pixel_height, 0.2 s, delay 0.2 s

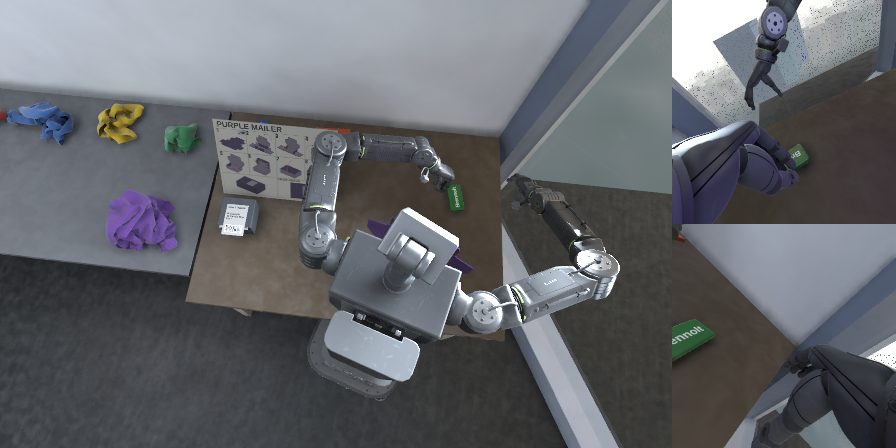R 611 1272 594, -6 99 9, -2 -9 100, 81, tips 12 -11 103, 18 89 104, 3 89 105, -11 90 102, -24 88 86. L 354 1244 595, 1 97 -26, -100 0 -5, 2, tips 13 -30 104, 18 -44 106, 3 -46 105, -11 -51 102, -23 -46 92. Base. Camera 1374, -1 94 35, 100 1 0

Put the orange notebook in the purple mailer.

R511192101500500500499t500500500m500500500r500500500l501500500 L458188098522497499518t500507500i500488500m500490500r500494500l500487500 B500500500
